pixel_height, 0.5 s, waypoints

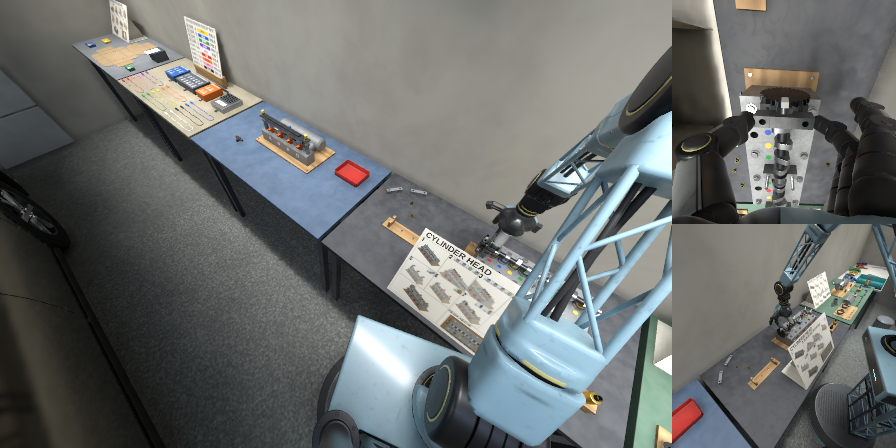R 587 762 461, 0 100 0, 66 0 75, 76, tips 0 -51 176, 30 95 176, 0 49 178, -30 102 174. Base. Camera 938, 0 82 57, 100 0 0

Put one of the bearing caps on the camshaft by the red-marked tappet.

R492241162500500500485t500513499i500500500m500480497r500507496 B500500500
